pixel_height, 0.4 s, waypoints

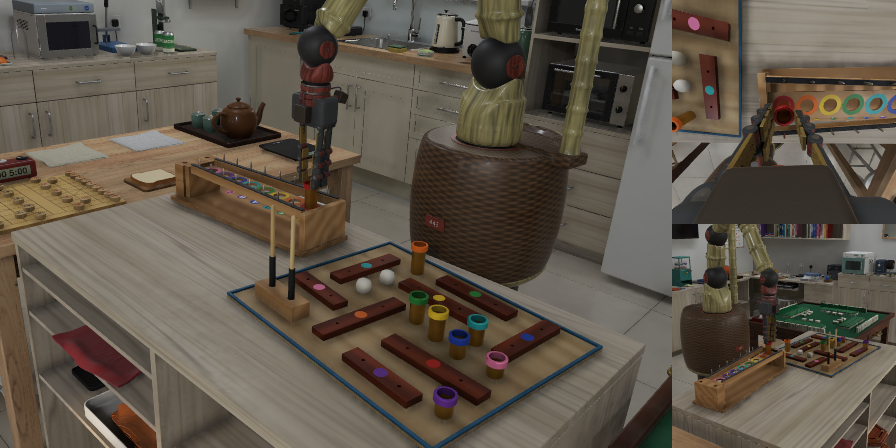R -34 445 1350, -2 100 3, -76 -3 64, 33. Base. Camera 607, 2 38 92, 100 -5 0

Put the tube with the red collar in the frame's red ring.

R310192123500500500467 B500500500
